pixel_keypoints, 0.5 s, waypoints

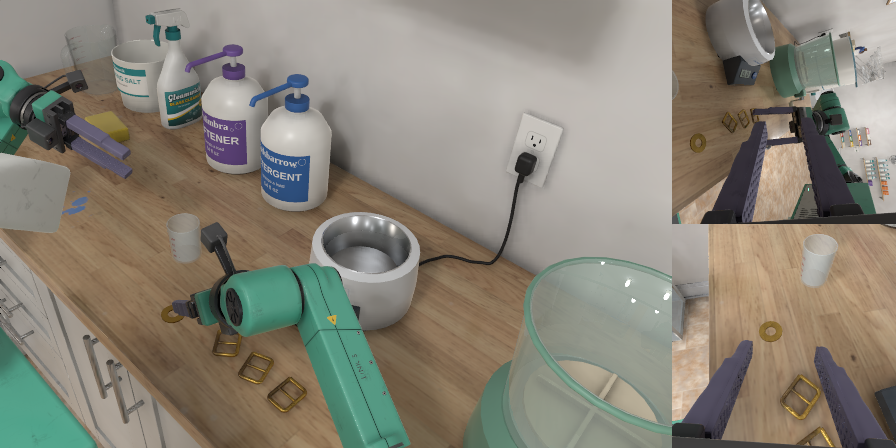R -188 106 807, -48 11 87, 84 -25 49, 59. L -315 -93 836, 86 50 -12, 22 -56 -80, 32. Camera 692, 7 -78 -62

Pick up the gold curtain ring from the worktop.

R363604570318624564365596559 L225369534285399525286439516
